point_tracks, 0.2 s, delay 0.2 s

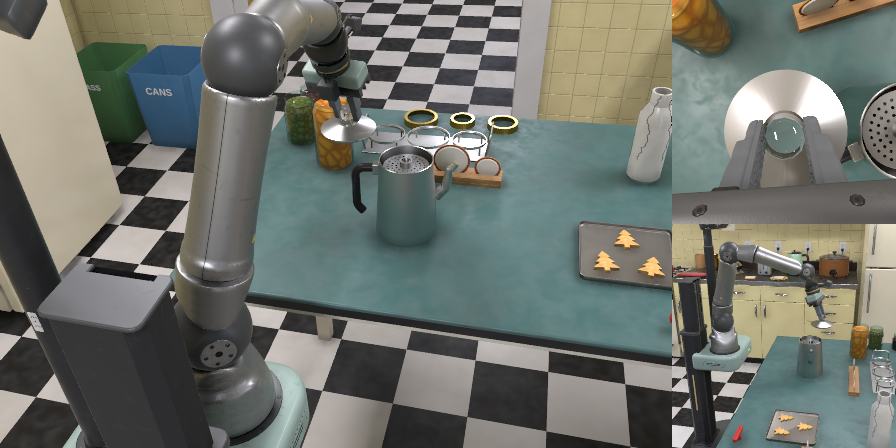R 22 -215 1271, 23 54 81, 89 23 -40, 29. Camera 820, -7 -80 -59
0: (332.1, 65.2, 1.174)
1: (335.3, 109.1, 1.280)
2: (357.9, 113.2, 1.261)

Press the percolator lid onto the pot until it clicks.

0: (375.4, 68.9, 1.123)
1: (385.4, 115.8, 1.223)
2: (395.1, 118.2, 1.213)
